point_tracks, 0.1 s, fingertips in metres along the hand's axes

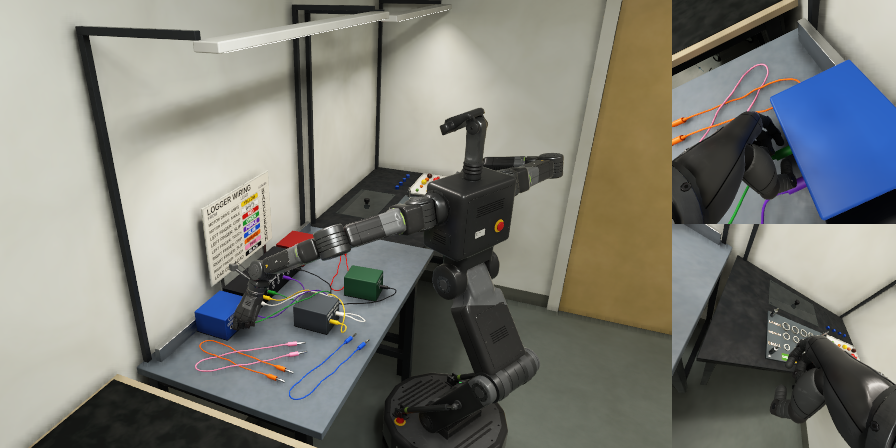R 529 -107 2442, 1 90 43, -67 -32 68, 16, tips 17 25 106, 17 69 107, 6 44 74, -10 40 66, -22 39 60. L -324 343 1847, -12 64 76, 40 -67 62, 12, tips 17 -28 106, 18 -66 108, 7 -45 69, -10 -41 62, -22 -40 55. Base. Camera 1947, -1 -90 -43
0: (451.6, 175.3, 2.390)
1: (452.5, 200.9, 2.430)
2: (446.2, 198.7, 2.454)
3 thumb: (0.017, 0.025, 0.106)
4 index: (0.017, 0.069, 0.107)
5 middle: (0.006, 0.044, 0.074)
6 ring: (-0.010, 0.040, 0.066)
7 little: (-0.022, 0.039, 0.060)
10: (242.0, 303.3, 1.756)
11: (244.8, 317.5, 1.857)
12: (240.1, 324.8, 1.837)
13 thumb: (0.017, -0.028, 0.106)
14 index: (0.018, -0.066, 0.108)
15 middle: (0.007, -0.045, 0.069)
16 ring: (-0.010, -0.041, 0.062)
17 little: (-0.022, -0.040, 0.055)
base: (0.000, 0.000, 0.000)

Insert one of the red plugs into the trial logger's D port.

0: (451.7, 175.3, 2.390)
1: (452.6, 200.9, 2.429)
2: (446.1, 198.7, 2.454)
5 middle: (0.006, 0.044, 0.075)
7 little: (-0.021, 0.039, 0.060)
10: (242.1, 302.2, 1.754)
11: (244.8, 316.5, 1.855)
12: (240.2, 323.7, 1.835)
14 index: (0.018, -0.066, 0.107)
15 middle: (0.007, -0.044, 0.073)
16 ring: (-0.010, -0.042, 0.063)
17 little: (-0.021, -0.039, 0.057)
